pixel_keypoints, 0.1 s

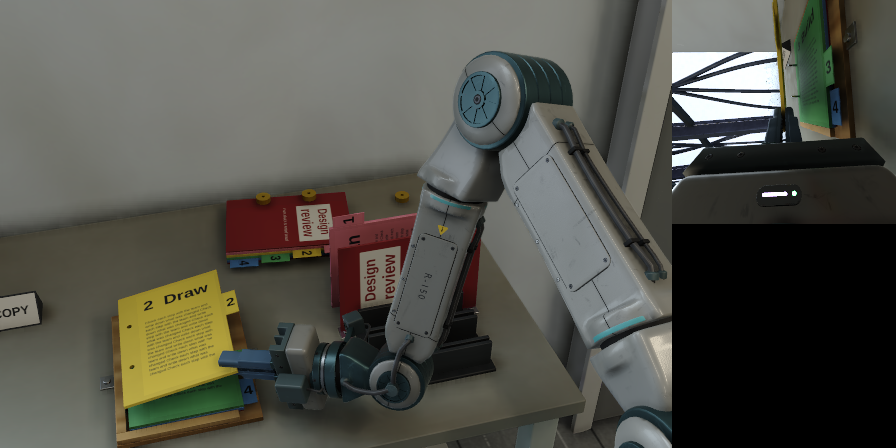R -135 178 1068, -95 -1 30, 19 77 61, 4. Base. Camera 848, -2 -81 -59

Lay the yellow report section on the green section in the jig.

R483715502392699503396714500
